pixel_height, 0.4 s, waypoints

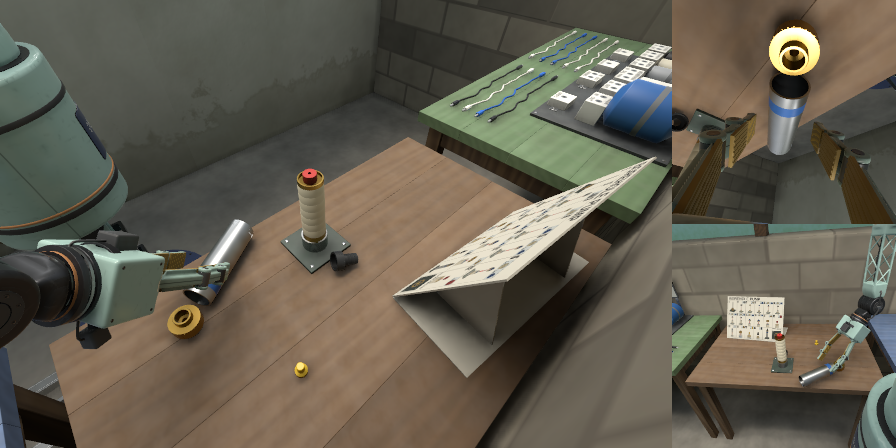R -268 496 340, 18 76 62, -96 0 28, 86. Camera 584, 0 74 67, 100 0 0

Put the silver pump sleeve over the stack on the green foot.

R210272036500500500500
